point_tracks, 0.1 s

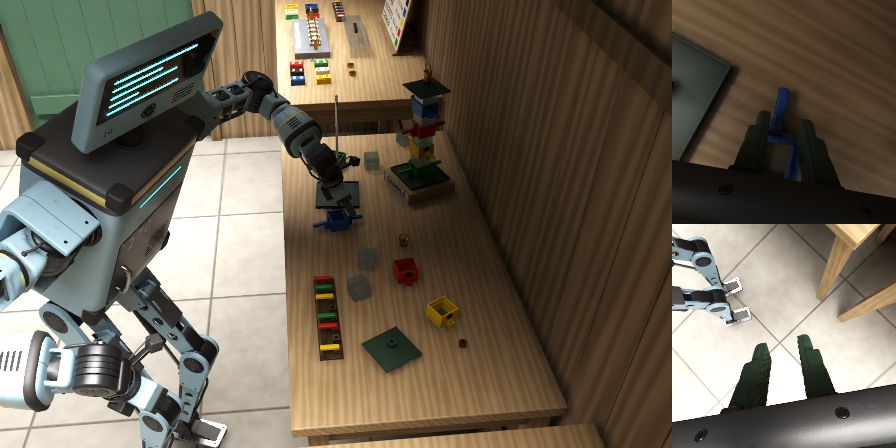R -336 329 1203, 21 46 86, 89 28 -36, 27. L 42 -45 1936, 40 65 65, 28 58 -76, 27. Base. Camera 1968, -1 -79 -61
0: (123.7, 383.2, 1.099)
1: (145.4, 394.5, 1.211)
2: (165.1, 403.9, 1.194)
10: (332.8, 180.3, 1.859)
11: (351.2, 212.4, 1.919)
12: (346.6, 203.6, 1.954)
base: (0.000, 0.000, 0.000)

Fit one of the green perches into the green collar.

0: (123.7, 383.3, 1.099)
1: (145.4, 394.6, 1.211)
2: (165.1, 404.0, 1.194)
10: (329.5, 179.6, 1.828)
11: (347.0, 213.0, 1.888)
12: (342.6, 204.0, 1.923)
